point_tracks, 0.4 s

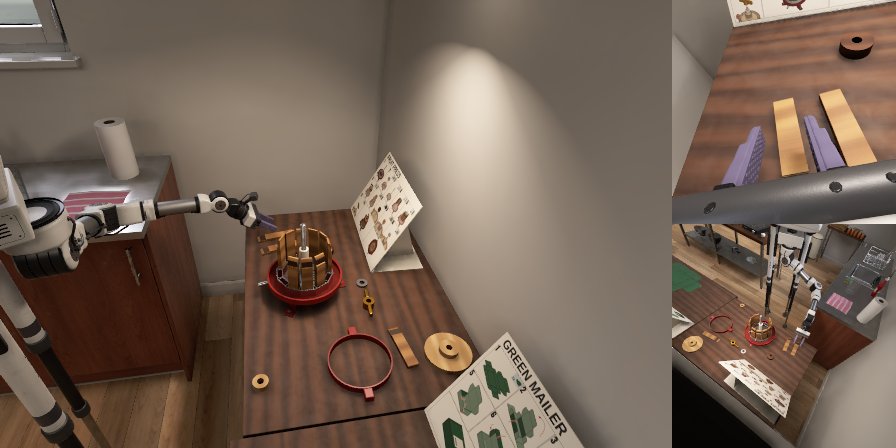R -246 0 1550, 74 35 57, 33 54 -77, 44. Base. Camera 1730, 2 -82 -57
0: (243.3, 211.4, 1.482)
1: (268.9, 218.6, 1.574)
2: (272.5, 227.6, 1.525)
base: (0.000, 0.000, 0.000)

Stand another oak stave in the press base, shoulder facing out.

0: (244.3, 218.2, 1.499)
1: (269.5, 224.9, 1.592)
2: (273.0, 234.0, 1.542)
